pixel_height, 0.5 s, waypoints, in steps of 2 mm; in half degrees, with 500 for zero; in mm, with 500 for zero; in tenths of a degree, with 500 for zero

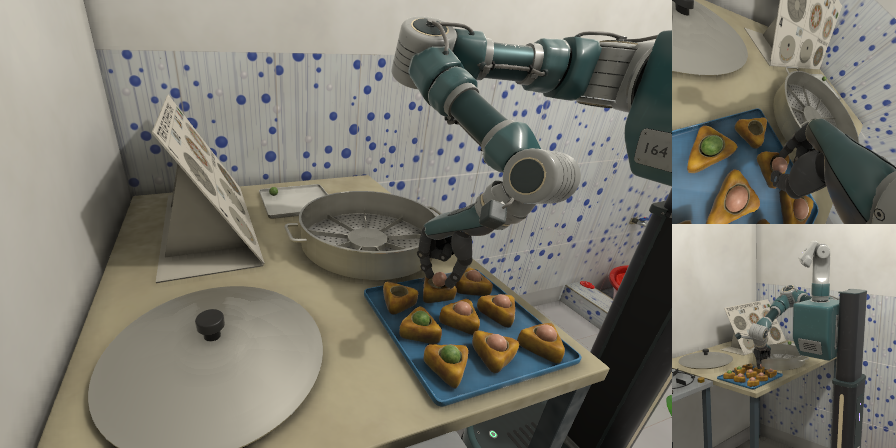R 182 346 512, 0 100 0, -75 0 66, 11, tips 15 28 125, 15 63 125, 6 44 68, -10 41 61, -21 40 55. Base. Camera 1194, 1 45 89, 100 -3 0

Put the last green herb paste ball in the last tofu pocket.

R423238449500497500511t500494500i500508500m500501503r500500502l500499503 B500500500
